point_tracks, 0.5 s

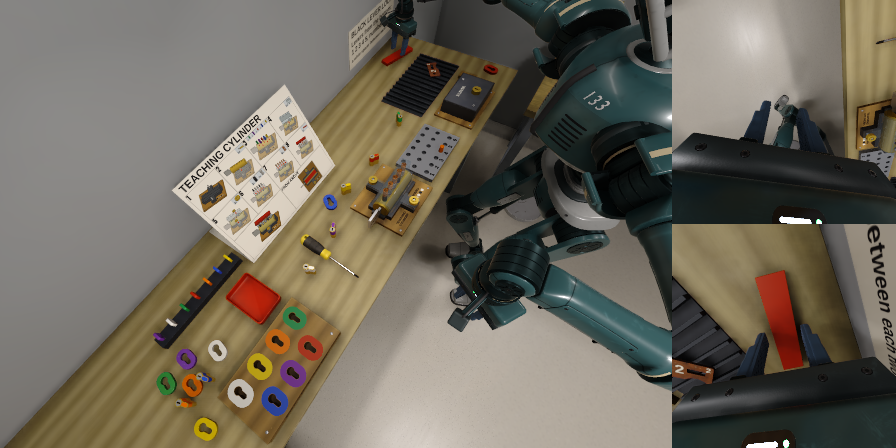R 258 -725 1253, 3 44 90, -62 -70 37, 45. L 256 155 586, 7 47 88, -44 -78 45, 36. Base. Camera 823, -7 -46 -88
0: (402.2, 17.2, 1.145)
1: (402.9, 51.6, 1.241)
2: (391.9, 43.9, 1.265)
10: (491.1, 285.3, 0.480)
11: (458.3, 290.3, 0.599)
12: (476.8, 316.3, 0.574)
base: (0.000, 0.000, 0.000)

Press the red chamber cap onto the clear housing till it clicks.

0: (401.5, 23.3, 1.165)
1: (402.1, 56.7, 1.261)
2: (391.4, 49.1, 1.284)
10: (491.1, 285.2, 0.481)
11: (458.3, 290.2, 0.599)
12: (476.8, 316.2, 0.574)
